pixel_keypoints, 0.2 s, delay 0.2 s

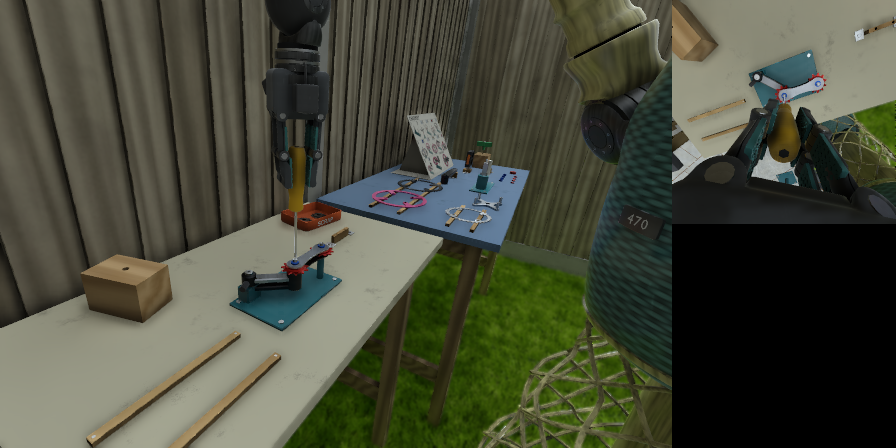R -62 -81 537, -6 93 38, 92 -10 37, 25. Camera 369, 6 -92 -38

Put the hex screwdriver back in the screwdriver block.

R461299498454422504465420493
